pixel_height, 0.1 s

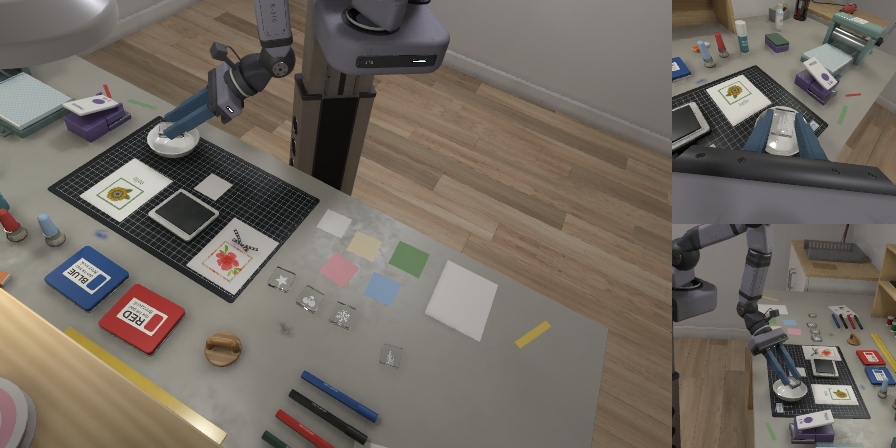R -271 629 754, -80 58 -16, -20 0 98, 40. Camera 696, 10 77 63, 99 -13 0

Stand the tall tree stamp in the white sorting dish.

R172130049500500500490
